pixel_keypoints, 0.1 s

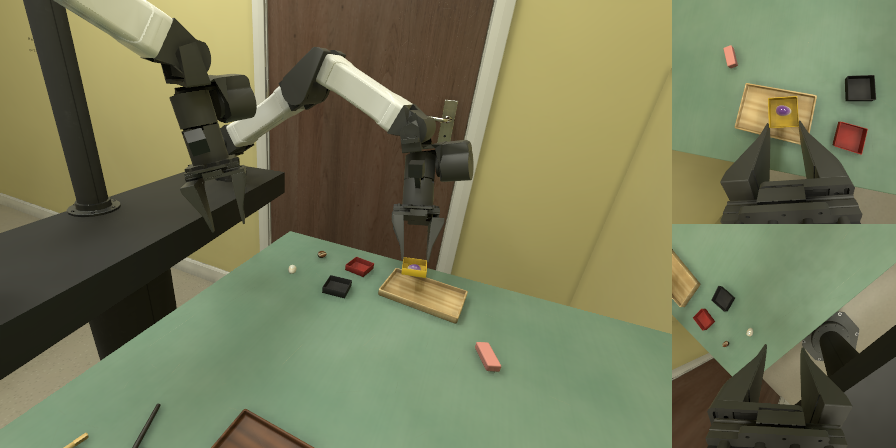R -172 -5 527, 20 92 33, -95 27 -16, 45. L 136 54 576, -9 98 -15, -98 -6 20, 39. Camera 334, 6 -91 -41

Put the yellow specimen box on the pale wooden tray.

R365380500411485500370502500 L583446501563545500594549502
